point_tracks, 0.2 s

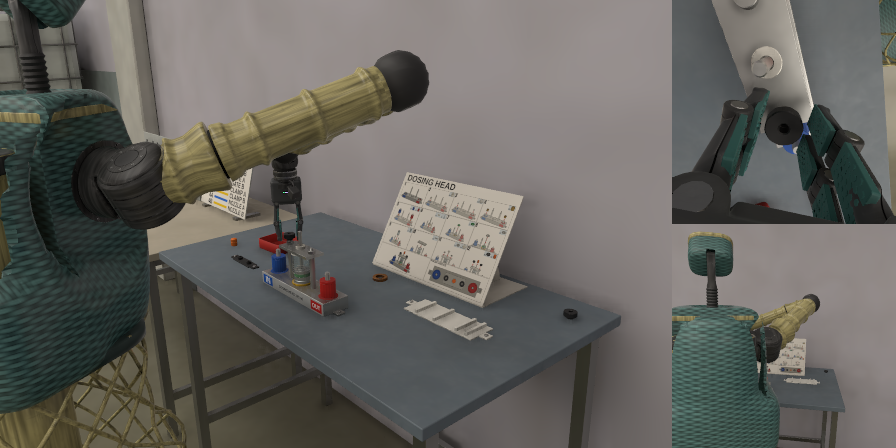R -128 21 1613, 4 96 29, -100 6 -7, 38. Base. Camera 668, -4 -95 -30
0: (285.2, 187.8, 1.578)
1: (298.8, 229.9, 1.615)
2: (277.4, 231.3, 1.611)
base: (0.000, 0.000, 0.000)

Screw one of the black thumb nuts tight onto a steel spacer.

0: (285.4, 187.5, 1.578)
1: (296.2, 229.8, 1.615)
2: (280.3, 230.8, 1.612)
